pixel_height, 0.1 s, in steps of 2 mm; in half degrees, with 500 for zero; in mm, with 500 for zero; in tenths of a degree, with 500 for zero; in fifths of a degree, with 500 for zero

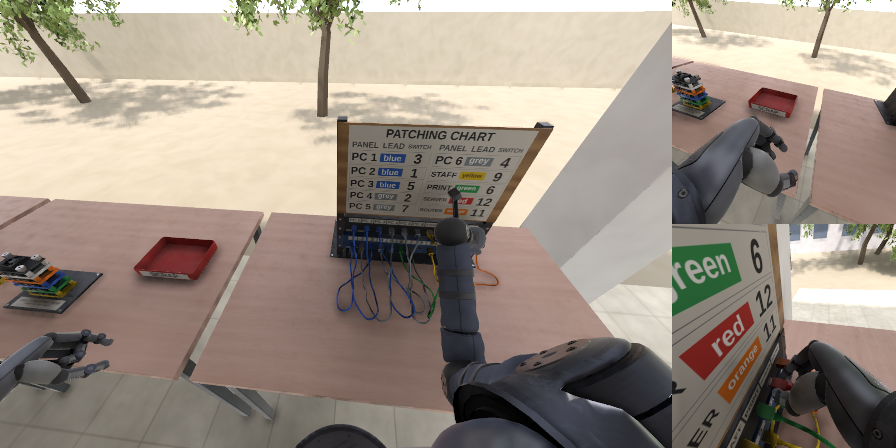R 387 504 502, 6 76 64, 100 0 -10, 5, tips 15 32 124, 16 60 126, 7 46 63, -10 43 56, -22 42 51. L -456 478 156, 55 77 32, 50 0 -86, 18, tips 15 -24 124, 15 -70 125, 6 -43 74, -10 -40 66, -22 -39 60. Base. Head -22 42. Camera 1472, 0 67 74, 100 0 0

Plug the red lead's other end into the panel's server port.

R456235484500500500503t500498500i500502500m500499501r500500500l500500500 L101352497500500500501t500500500i500501500m500500500r500500500l500500499 B500500500 E501500
